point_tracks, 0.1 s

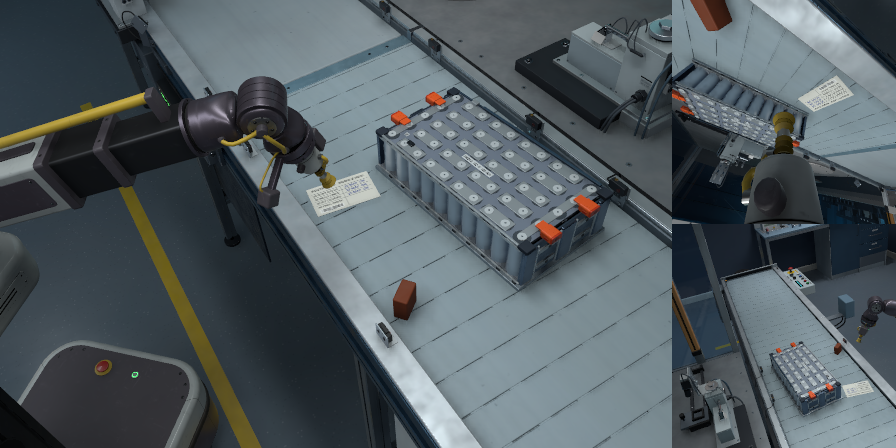R -11 -67 1001, 46 46 76, -87 4 50, 40. Camera 879, -10 -66 -75
0: (289.1, 138.0, 0.910)
1: (344.6, 179.6, 0.986)
2: (312.0, 182.3, 1.016)

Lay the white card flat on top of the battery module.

0: (302.9, 126.0, 0.952)
1: (347.8, 170.1, 1.036)
2: (314.1, 174.4, 1.057)
